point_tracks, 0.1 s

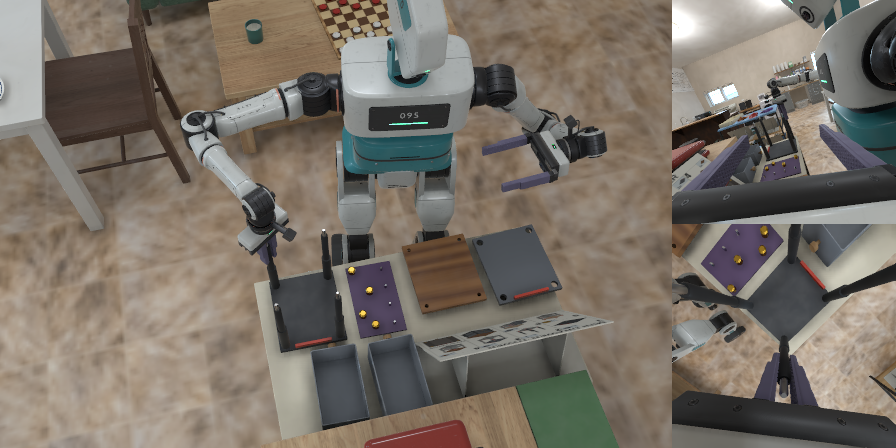R -176 83 1862, 1 50 87, -67 64 -37, 17. L 408 -142 1810, -97 25 -4, -21 -72 67, 128. Base. Camera 1819, -3 -52 -85
0: (263.2, 232.1, 1.758)
1: (272.5, 249.9, 1.869)
2: (262.4, 259.3, 1.855)
10: (540.6, 155.5, 1.814)
11: (485.2, 148.4, 1.859)
12: (506.3, 187.1, 1.761)
base: (0.000, 0.000, 0.000)

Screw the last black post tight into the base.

0: (262.8, 232.2, 1.758)
1: (271.4, 253.2, 1.864)
2: (264.0, 255.5, 1.861)
10: (540.6, 155.4, 1.815)
11: (485.2, 148.4, 1.859)
12: (506.4, 187.1, 1.761)
